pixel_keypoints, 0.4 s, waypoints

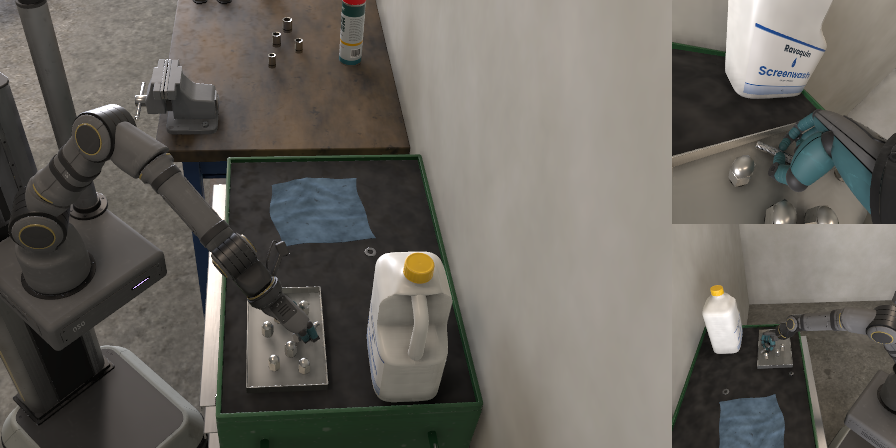R -54 203 1338, 24 51 83, 62 57 -53, 1, tips 15 28 91, 16 46 92, 5 37 53. Camera 1099, 4 -71 -71

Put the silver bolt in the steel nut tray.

R451622502466655503474669501t500497500i500503500m500500500
